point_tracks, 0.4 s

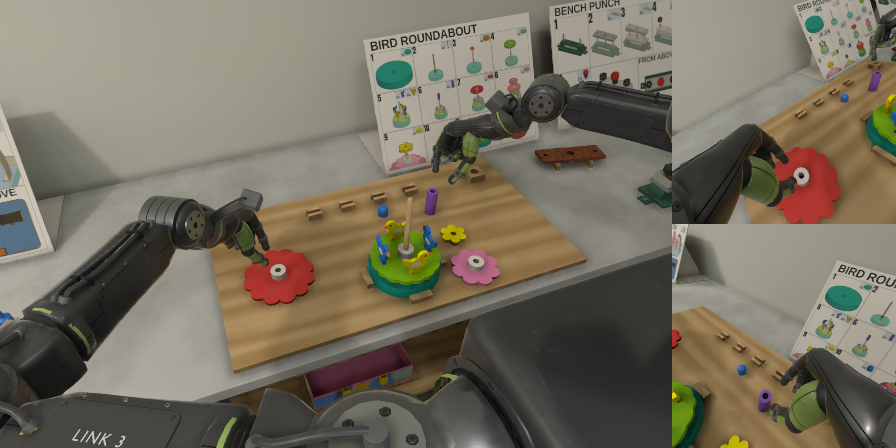R 215 -103 885, -32 83 46, -56 -55 62, 17, tips 15 25 125, 15 69 126, 7 43 74, -10 40 66, -22 39 60. L -126 49 778, 40 65 64, 6 68 -73, 10, tips 15 -29 124, 15 -65 125, 6 -43 74, -10 -40 66, -21 -39 59. Base. Camera 641, -4 -73 -68
0: (471.7, 113.4, 0.830)
1: (450.6, 175.3, 0.873)
2: (437.4, 166.3, 0.896)
3: (0.015, 0.025, 0.125)
4: (0.015, 0.069, 0.126)
5: (0.007, 0.043, 0.074)
6: (-0.010, 0.040, 0.066)
7: (-0.022, 0.039, 0.060)
10: (223.5, 204.1, 0.701)
11: (262.0, 257.4, 0.767)
12: (263.0, 245.0, 0.789)
13: (0.015, -0.029, 0.124)
14: (0.015, -0.065, 0.125)
15: (0.006, -0.043, 0.074)
16: (-0.010, -0.040, 0.066)
17: (-0.021, -0.039, 0.059)
base: (0.000, 0.000, 0.000)

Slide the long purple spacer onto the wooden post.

0: (470.1, 116.3, 0.832)
1: (450.1, 178.6, 0.874)
2: (435.1, 168.3, 0.900)
3: (0.015, 0.021, 0.125)
4: (0.015, 0.073, 0.126)
6: (-0.010, 0.040, 0.065)
7: (-0.021, 0.039, 0.060)
10: (223.6, 204.0, 0.701)
11: (262.2, 257.3, 0.767)
12: (263.1, 245.0, 0.789)
15: (0.006, -0.043, 0.073)
16: (-0.010, -0.040, 0.065)
17: (-0.021, -0.040, 0.058)
